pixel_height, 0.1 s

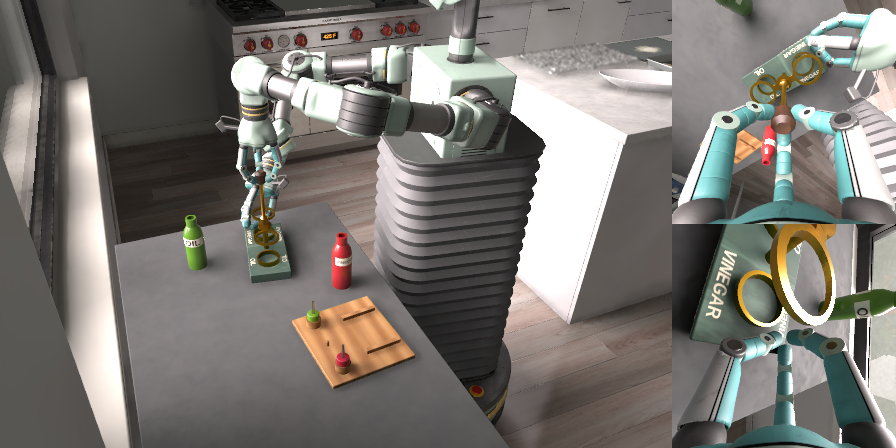R -229 840 1282, -29 63 -71, -92 -39 3, 7, tips 0 -10 145, 11 6 147, -10 7 146. L -177 649 1195, 0 100 -1, -20 1 98, 21, tips 0 18 145, 16 -10 145, -16 -9 145. Base. Camera 880, 0 55 84, 100 0 0

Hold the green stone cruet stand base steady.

R249224035501500500504t500496502i500500500m499499500 L260175231499577500499t500473483i467520473m533517474 B500500500
